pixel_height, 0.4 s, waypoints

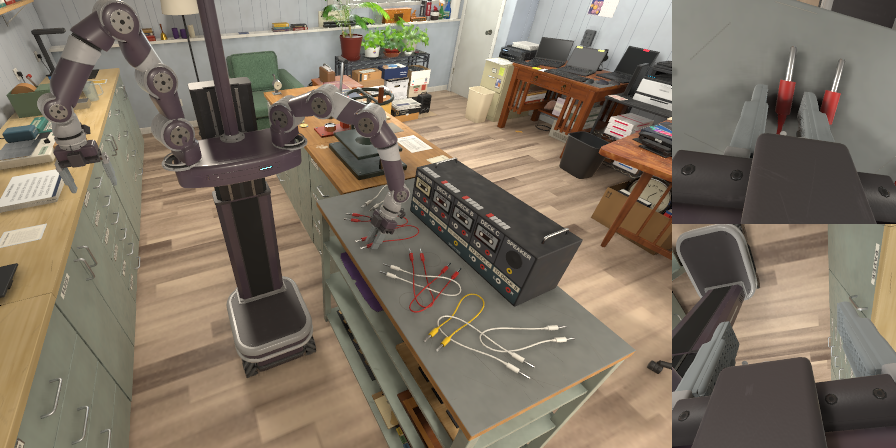R -712 532 874, 0 100 0, -92 0 -39, 94. L 136 872 998, -39 90 -19, -44 0 90, 31. Base. Camera 889, 0 62 79, 100 0 0

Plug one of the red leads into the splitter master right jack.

R093183357 L371242015501500498469 B500500499
